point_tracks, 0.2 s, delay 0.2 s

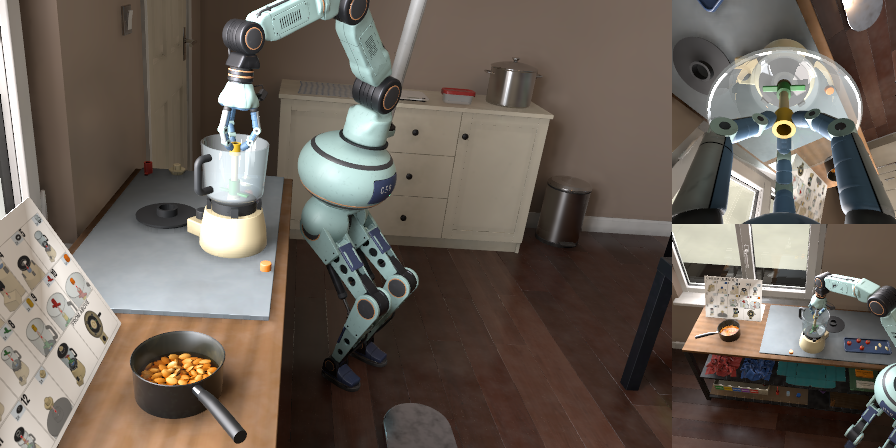R -243 -193 1463, -13 94 33, 48 35 -80, 21, tips 0 -18 146, 16 10 146, -16 10 145. Base. Camera 694, 9 -92 -39
0: (238.4, 93.3, 1.424)
1: (231.7, 141.1, 1.480)
2: (237.6, 145.2, 1.447)
3: (0.000, -0.018, 0.146)
4: (0.016, 0.010, 0.146)
5: (-0.016, 0.010, 0.145)
base: (0.000, 0.000, 0.000)

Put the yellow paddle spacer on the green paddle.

0: (238.2, 97.5, 1.428)
1: (232.6, 145.7, 1.478)
2: (236.3, 148.4, 1.457)
3: (0.000, -0.010, 0.142)
4: (0.005, 0.002, 0.140)
5: (-0.005, 0.003, 0.139)
